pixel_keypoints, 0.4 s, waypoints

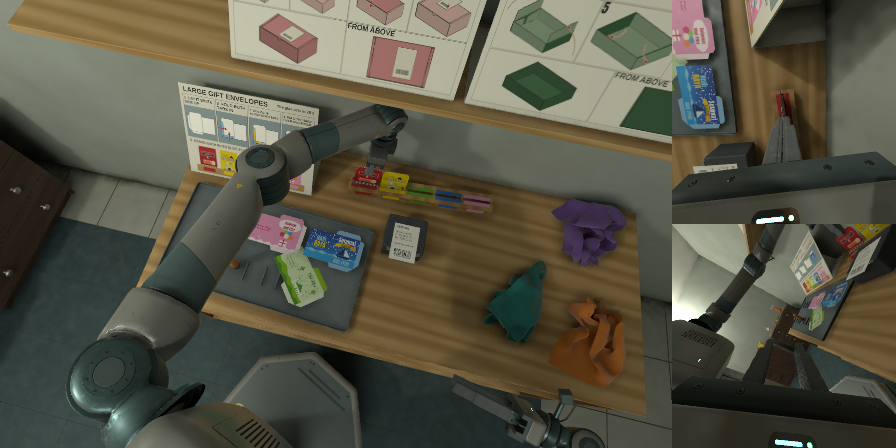R 272 358 829, -89 -39 25, 23 10 97, 40. L 103 -168 1128, -9 34 94, 17 -92 35, 0. Base. Camera 1131, 1 -36 -93

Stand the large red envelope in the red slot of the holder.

R674779500 L534385506530412506529420506 B500500500
